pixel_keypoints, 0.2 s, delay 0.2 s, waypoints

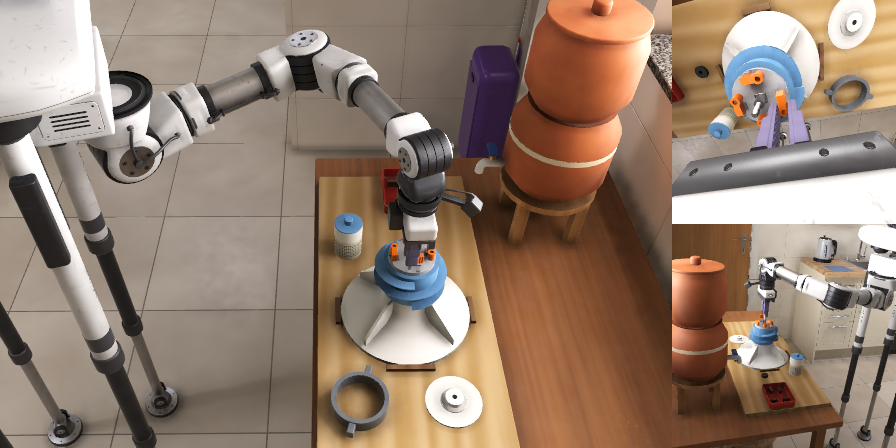R 128 52 1145, -1 70 72, 5 72 -70, 12. Camera 1078, 1 -70 -72

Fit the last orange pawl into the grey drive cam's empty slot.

R580474505572540503574558507
